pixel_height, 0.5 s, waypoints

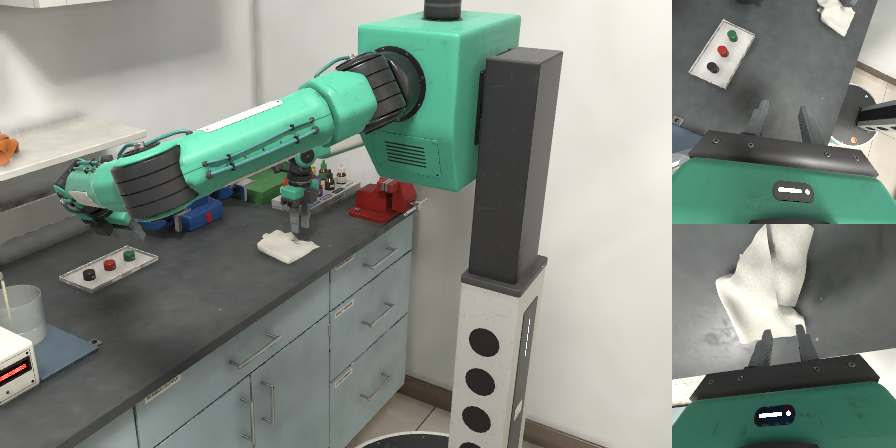R -92 765 1773, -1 100 -2, 57 2 82, 34. L -436 615 1377, 19 77 62, 96 0 -30, 45. Base. Camera 832, 0 39 92, 100 -1 0

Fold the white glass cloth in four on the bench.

R312232042499503500497 L128233217 B500500500
